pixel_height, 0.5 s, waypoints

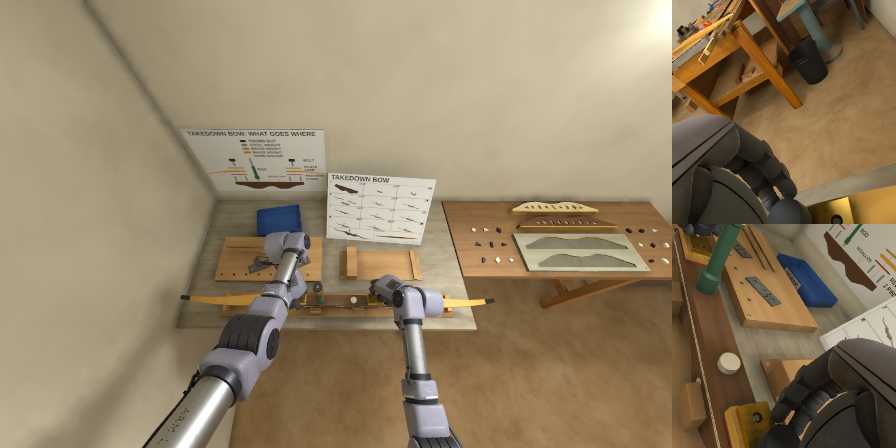R 157 854 233, 0 100 0, -68 0 73, 36, tips 14 21 124, 23 73 126, 5 71 124, -11 40 61, -27 38 55. L -151 854 235, 1 100 0, -34 0 94, 37, tips 16 -21 124, 23 -72 125, 5 -72 125, -11 -40 62, -27 -37 56. Base. Head 0 58. Camera 968, 0 85 53, 100 0 0

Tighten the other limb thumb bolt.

R380296113500392499503t501498500i500501500m500502500r500500504l500500504 L292296114500391501503t499501500i501498500m500498500r500500503l500500503 B500500500
